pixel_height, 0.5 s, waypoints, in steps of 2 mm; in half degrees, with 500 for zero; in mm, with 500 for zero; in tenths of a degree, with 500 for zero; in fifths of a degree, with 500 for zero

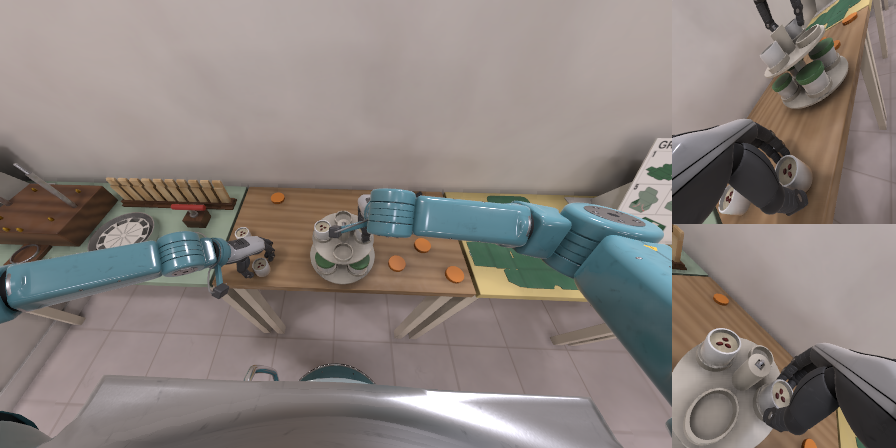R 70 454 324, 0 100 2, 2 -2 100, 35, tips 15 21 124, 21 71 125, 4 71 125. L -208 557 276, 0 100 0, -60 0 -80, 50, tips 15 -14 124, 21 -79 125, 4 -80 125. Base. Head 2 53. Camera 1372, 0 80 60, 100 0 0

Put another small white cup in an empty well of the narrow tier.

R363228459500500500510t500493500i500507500m500507500 L259264408500500500469t503457487i499529493m501517496
